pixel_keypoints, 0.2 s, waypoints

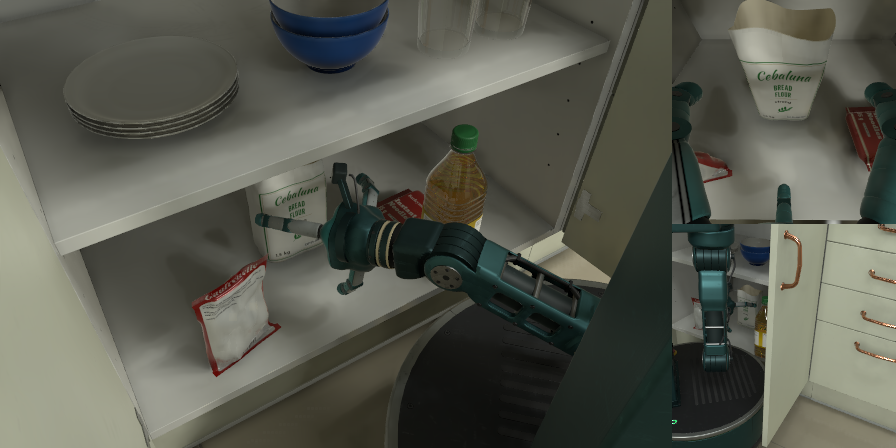R -19 8 865, -42 -9 90, 89 15 43, 148, tips 0 -97 144, 84 48 145, -84 48 145. Camera 739, -2 -72 -69

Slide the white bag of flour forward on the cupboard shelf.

R519515509432490509531514508t500500500i500500500m500499500
